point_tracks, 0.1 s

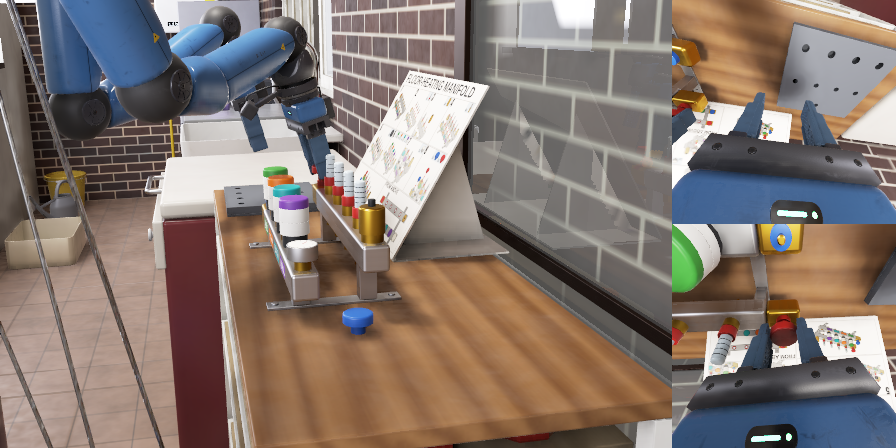R -25 -96 1337, 27 91 33, -34 -23 91, 36. L -150 -158 1497, 28 92 28, -18 -24 95, 52. Base. Camera 1261, -2 -97 -25
0: (300.4, 100.0, 1.298)
1: (325.7, 169.7, 1.311)
2: (315.1, 164.4, 1.362)
10: (237.0, 80.3, 1.463)
11: (255.1, 138.4, 1.531)
12: (258.4, 143.5, 1.462)
base: (0.000, 0.000, 0.000)

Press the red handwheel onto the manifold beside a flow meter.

0: (300.3, 103.5, 1.299)
1: (324.5, 172.6, 1.317)
2: (315.8, 168.2, 1.359)
10: (237.2, 80.4, 1.463)
11: (255.2, 138.5, 1.531)
12: (258.5, 143.6, 1.462)
